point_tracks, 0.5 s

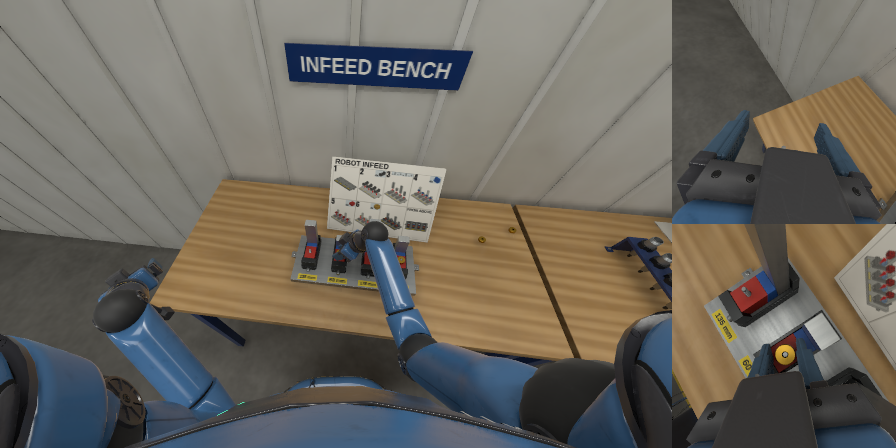R 14 102 886, -43 33 84, 50 -68 53, 35. L -517 137 632, -56 -9 82, 68 -61 40, 94. Base. Camera 851, 0 -61 -79
0: (355.6, 242.7, 0.785)
1: (335.0, 257.1, 0.872)
2: (342.5, 245.8, 0.900)
10: (128.4, 291.2, 0.534)
11: (155.9, 261.4, 0.655)
12: (111.1, 292.3, 0.609)
base: (0.000, 0.000, 0.000)

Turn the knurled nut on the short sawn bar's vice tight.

0: (352.1, 246.2, 0.777)
1: (336.7, 253.0, 0.882)
2: (340.7, 249.7, 0.890)
